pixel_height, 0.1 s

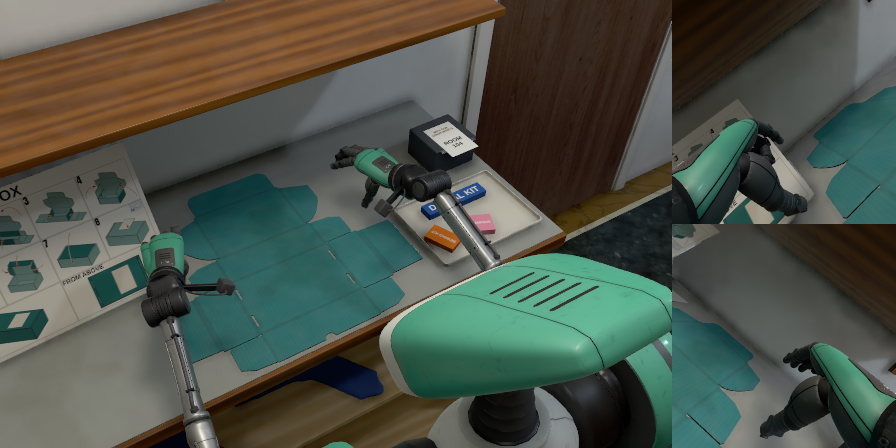R 27 995 1130, -39 84 39, -59 -55 59, 90, tips 15 -4 125, 21 101 126, 4 102 125, -12 101 122, -28 101 104. L -315 1006 933, -13 80 59, 17 60 -78, 56, tips 15 3 124, 15 -94 125, 6 -44 75, -10 -40 66, -21 -39 60. Base. Camera 1110, 0 70 71, 100 1 0

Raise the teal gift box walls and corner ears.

R350184110500500500482t500510501i500494501m500496501r500496500l500498502 L177256099500500500493t500493501i500505500m500500500r500500500l500500500 B500500500
